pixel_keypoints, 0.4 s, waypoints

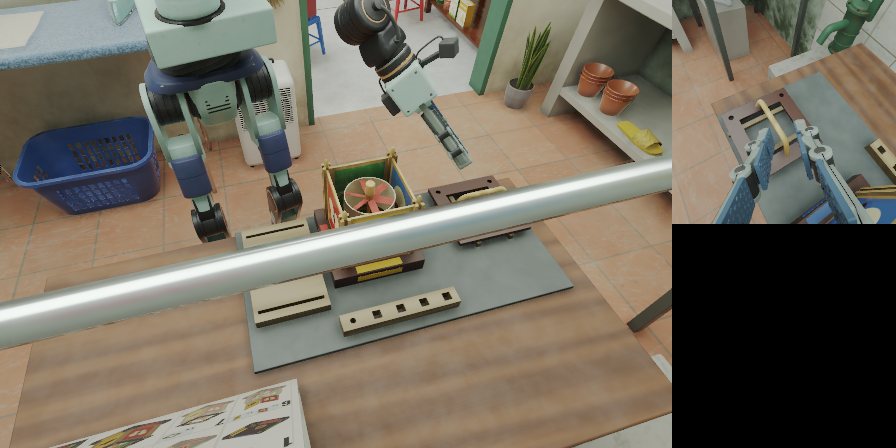R 219 -129 705, 64 66 39, -9 56 -82, 28. Camera 1434, -1 -63 -77

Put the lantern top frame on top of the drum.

R612356542634419559648433561
